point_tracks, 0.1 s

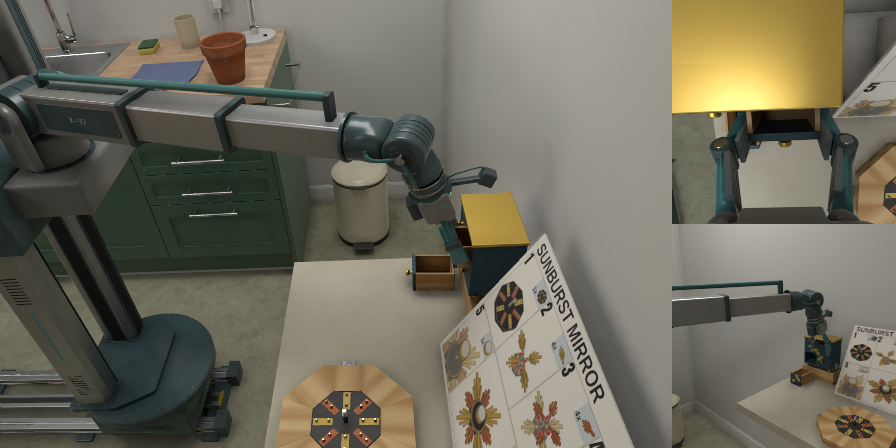R 217 36 933, 45 71 54, -6 63 -78, 57. Camera 1619, -9 -78 -62
0: (432.3, 193.6, 0.868)
1: (453.3, 229.2, 0.963)
2: (458.6, 257.6, 0.903)

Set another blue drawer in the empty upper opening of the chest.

0: (434.4, 193.3, 0.868)
1: (455.1, 227.1, 0.967)
2: (461.3, 259.6, 0.898)
